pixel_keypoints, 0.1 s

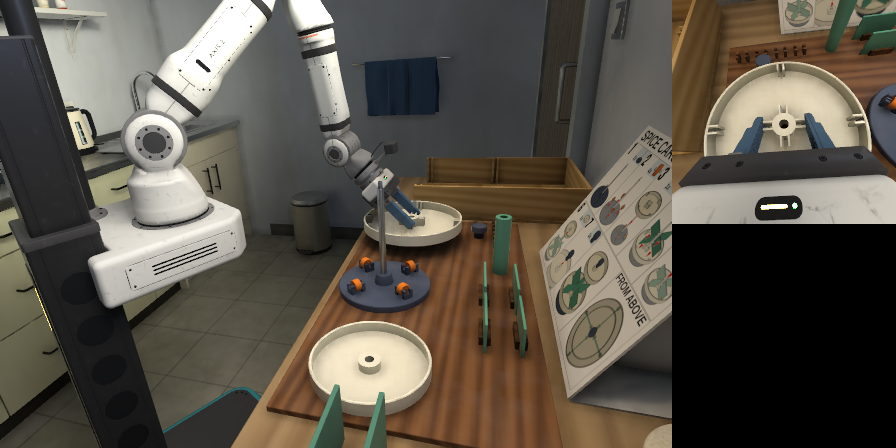R 172 -15 966, 71 70 2, -34 38 -86, 58. Base. Camera 428, -8 -92 -38

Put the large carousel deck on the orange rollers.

R537403485578455468568469480 B500500500
